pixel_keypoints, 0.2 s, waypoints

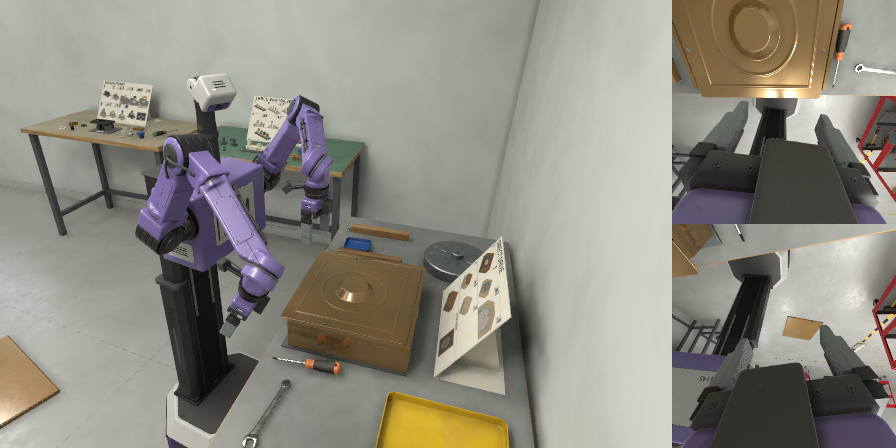R -242 223 1054, -42 59 69, -32 61 -73, 94. L -58 28 1249, -3 88 47, -45 41 -80, 94. Base. Camera 941, 3 -88 -47

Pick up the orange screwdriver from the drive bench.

R432597564417596551400649557 L480457500 B500500500
